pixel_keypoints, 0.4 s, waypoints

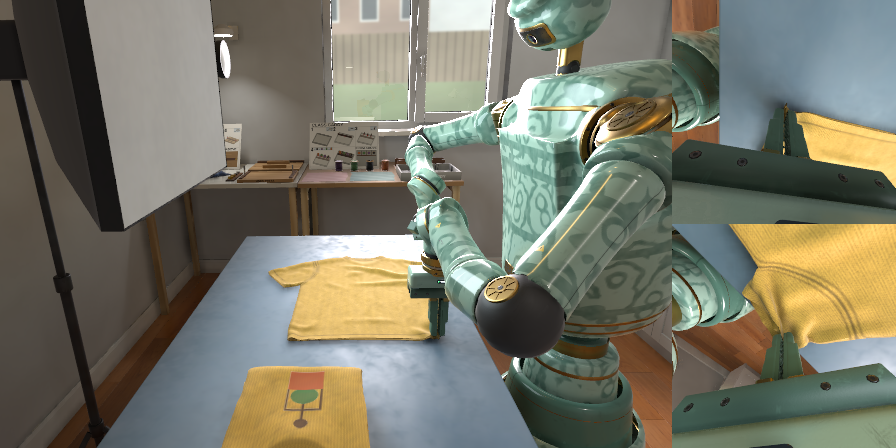R 278 98 1121, 27 92 28, -83 7 55, 2. L 192 197 817, 3 96 29, -100 2 3, 4. Base. Camera 461, -2 -95 -30

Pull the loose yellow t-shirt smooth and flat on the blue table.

R596490500616553491594554509 L603566500587653501613653500
